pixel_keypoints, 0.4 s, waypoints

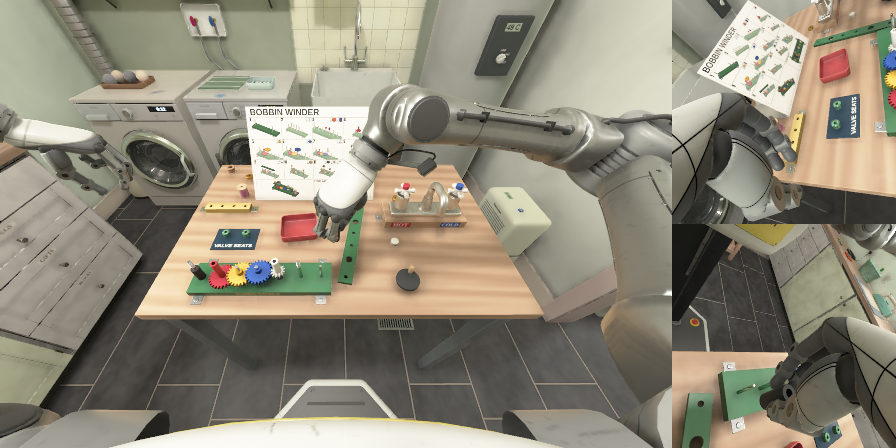R 1 11 457, -15 55 82, -68 54 -49, 11, tips 16 38 134, 26 65 135, 7 64 135, -12 46 60. L -485 -83 484, 0 67 75, -82 43 -39, 23, tips 15 -31 134, 26 -70 135, 7 -70 135, -10 -43 71. Base. Head 0 48. Camera 508, 0 -67 -75

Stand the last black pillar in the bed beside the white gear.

R461487511464534504455542515t499510497i499494499m499496498r500500501 L225361499t499501500i500500500m500500501r500500500 B500500500 E500500
